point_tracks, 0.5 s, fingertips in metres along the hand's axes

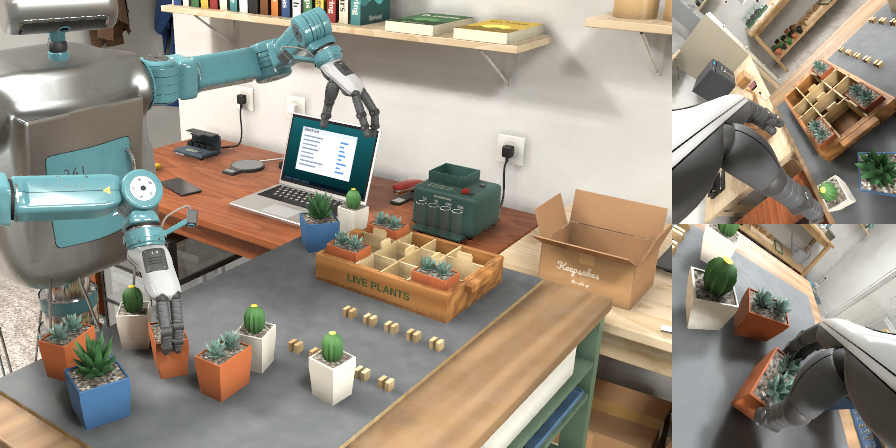R -263 170 1249, -1 93 38, 36 35 -86, 68, tips 15 5 124, 21 88 125, 4 89 125. L 22 -203 1673, 0 93 37, -80 -23 56, 96, tips 15 12 123, 21 -106 124, 4 -106 125. Base. Camera 695, 1 -93 -37
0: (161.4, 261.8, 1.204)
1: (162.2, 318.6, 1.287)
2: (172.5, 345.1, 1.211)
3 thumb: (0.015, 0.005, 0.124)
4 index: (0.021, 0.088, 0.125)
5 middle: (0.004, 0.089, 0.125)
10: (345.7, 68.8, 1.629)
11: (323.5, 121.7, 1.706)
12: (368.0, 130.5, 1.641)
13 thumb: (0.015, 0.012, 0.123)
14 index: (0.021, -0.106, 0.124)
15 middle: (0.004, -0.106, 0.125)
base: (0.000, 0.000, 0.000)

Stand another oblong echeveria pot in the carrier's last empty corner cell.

0: (160.3, 246.9, 1.195)
1: (162.0, 307.2, 1.272)
2: (170.5, 328.4, 1.209)
3 thumb: (0.015, 0.020, 0.124)
4 index: (0.021, 0.078, 0.125)
5 middle: (0.004, 0.083, 0.125)
